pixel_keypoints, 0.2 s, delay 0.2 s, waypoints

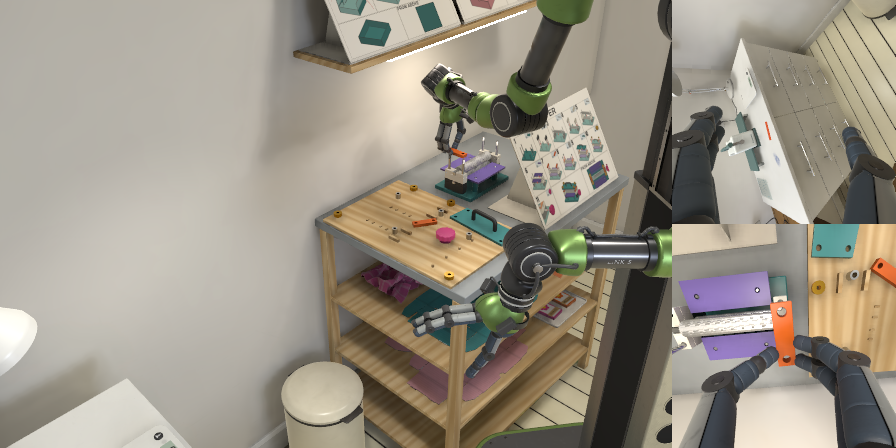R 347 -230 1942, 5 85 52, -73 38 -56, 15, tips 0 -14 145, 12 18 146, -12 18 146. L 197 221 1142, -73 59 35, 69 61 39, 126, tips 0 75 145, 12 -74 147, -12 -74 147. Base. Camera 996, -6 -85 -52

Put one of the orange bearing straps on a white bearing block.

R616329501616384499612387503t500510496i500491497m500491497 L665630500634717500584650500i500500500m500500500 B500500500
